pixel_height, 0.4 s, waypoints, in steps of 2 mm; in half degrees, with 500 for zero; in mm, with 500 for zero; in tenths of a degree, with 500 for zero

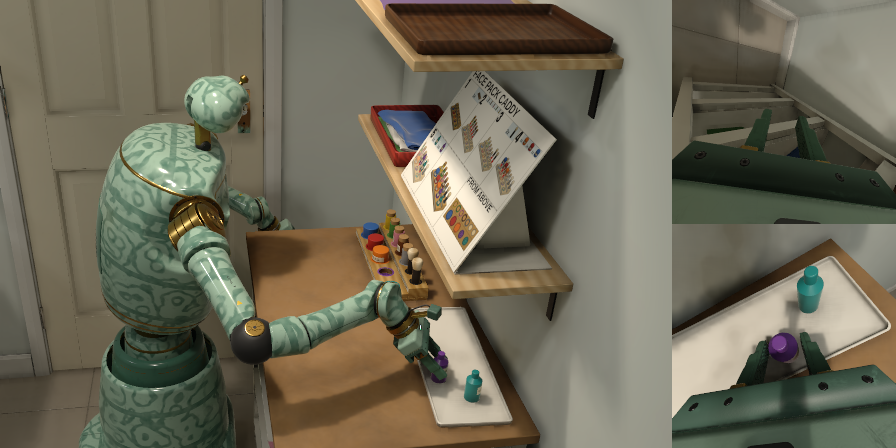R 273 1074 1334, 66 74 -9, -15 1 -99, 44. L -82 1273 2098, 56 83 9, 81 -57 13, 35. Base. Camera 1896, 2 48 88, 100 -4 0

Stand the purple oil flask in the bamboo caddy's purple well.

R440363413500499500456 L293256311500501500500 B500500500
